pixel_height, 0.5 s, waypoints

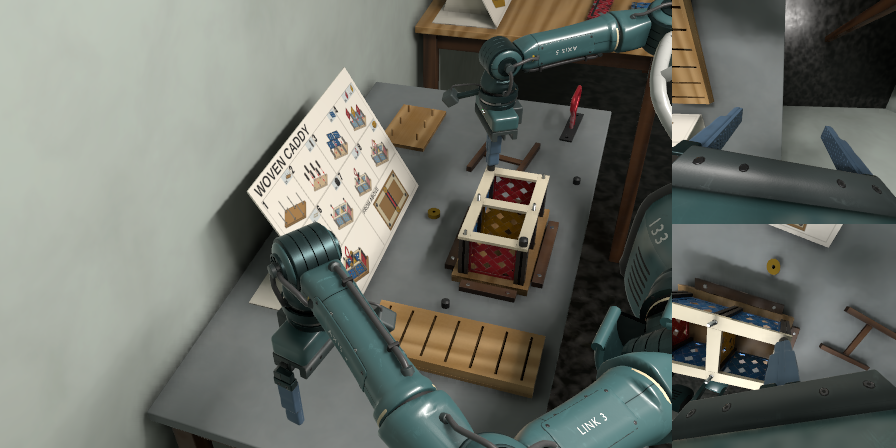R 238 823 1172, -1 100 0, -14 0 99, 0. L -73 739 593, 0 100 0, -55 0 -84, 110. Base. Camera 954, -5 63 77, 100 8 0

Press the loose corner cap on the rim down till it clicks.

R491162119500500499500 L321378214500500500500 B500500500
